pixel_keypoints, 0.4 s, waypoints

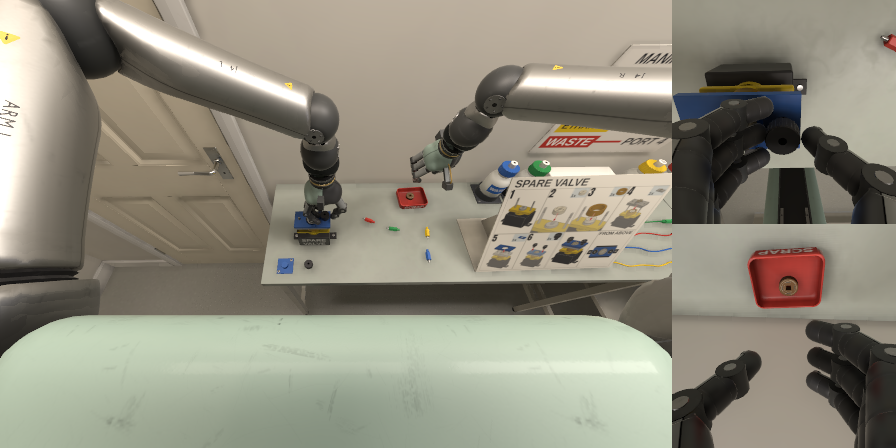R 275 -159 678, 3 15 99, -99 11 1, 35, tips 0 -27 145, 23 25 146, 0 26 147, -23 25 146. L -31 -28 639, 0 50 87, 100 8 -4, 26, tips 0 23 145, 23 -17 146, 0 -21 147, -23 -18 146. Base. Head 0 60. Camera 679, 0 -50 -87

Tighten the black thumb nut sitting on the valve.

R607393500598419500580422500t500500500i500500500m500500500r500500500 L486444500492484501483484498t500472487i500514495m500515494r500513495 B500500500 E499499
